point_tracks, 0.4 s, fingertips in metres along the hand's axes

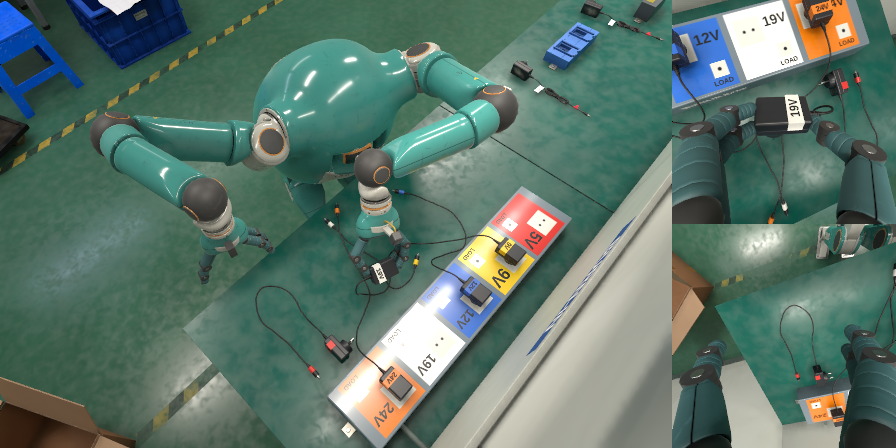R -208 78 934, 3 50 86, 86 -46 24, 126, tips 0 -75 146, 12 74 147, -12 74 147. L 96 88 956, 12 82 57, -92 30 -25, 54, tips 0 35 144, 12 -37 146, -12 -36 146. Base. Camera 1841, -3 -50 -86
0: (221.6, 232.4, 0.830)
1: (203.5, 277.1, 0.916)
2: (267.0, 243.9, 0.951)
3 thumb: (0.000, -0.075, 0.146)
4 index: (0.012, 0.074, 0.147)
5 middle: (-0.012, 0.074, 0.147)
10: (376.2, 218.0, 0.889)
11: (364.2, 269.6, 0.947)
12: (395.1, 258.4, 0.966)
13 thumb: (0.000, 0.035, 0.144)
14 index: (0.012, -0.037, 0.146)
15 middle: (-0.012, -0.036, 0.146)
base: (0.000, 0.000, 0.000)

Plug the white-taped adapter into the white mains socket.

0: (221.8, 232.3, 0.830)
1: (203.6, 277.0, 0.916)
2: (267.1, 243.9, 0.951)
10: (410.1, 227.7, 0.895)
11: (387.1, 278.8, 0.938)
12: (415.1, 282.0, 0.937)
13 thumb: (0.000, -0.001, 0.132)
14 index: (0.012, -0.005, 0.137)
15 middle: (-0.012, -0.006, 0.138)
